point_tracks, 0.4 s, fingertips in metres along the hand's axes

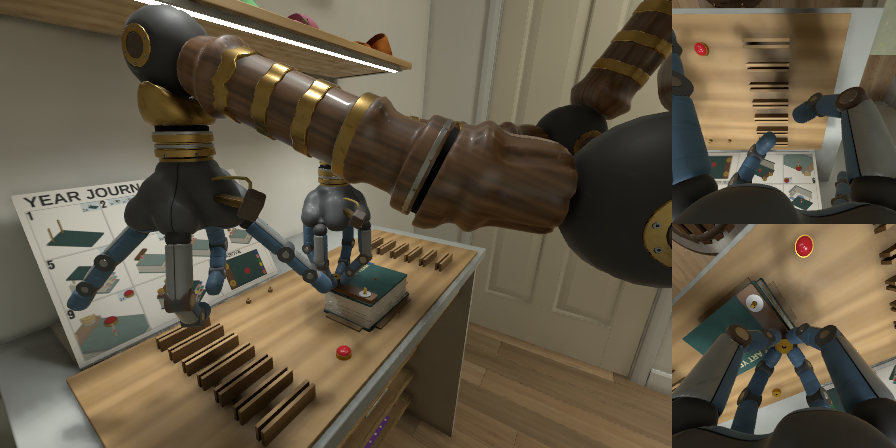R 0 100 603, 1 95 30, -90 -12 43, 18, tips 0 -19 179, 19 -1 179, 1 19 179, -19 1 178. L -161 101 389, 1 96 29, 12 29 -95, 38, tips 0 29 163, 146 0 158, 0 -29 163, -146 0 157. Base. Camera 1168, -1 -95 -30
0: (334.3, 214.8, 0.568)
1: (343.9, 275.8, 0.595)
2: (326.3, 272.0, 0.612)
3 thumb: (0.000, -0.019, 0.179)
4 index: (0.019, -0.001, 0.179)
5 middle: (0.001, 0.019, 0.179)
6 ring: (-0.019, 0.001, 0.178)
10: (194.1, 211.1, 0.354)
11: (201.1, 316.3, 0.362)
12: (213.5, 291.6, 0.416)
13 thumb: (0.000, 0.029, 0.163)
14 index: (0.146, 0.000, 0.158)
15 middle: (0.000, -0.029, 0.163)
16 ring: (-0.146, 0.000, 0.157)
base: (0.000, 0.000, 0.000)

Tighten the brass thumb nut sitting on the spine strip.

0: (334.0, 214.8, 0.567)
1: (340.2, 275.1, 0.597)
2: (329.5, 272.6, 0.608)
3 thumb: (0.000, -0.006, 0.172)
4 index: (0.001, 0.003, 0.169)
5 middle: (-0.002, 0.001, 0.169)
6 ring: (-0.003, -0.003, 0.169)
10: (194.1, 211.1, 0.354)
11: (201.2, 316.2, 0.362)
12: (213.5, 291.6, 0.416)
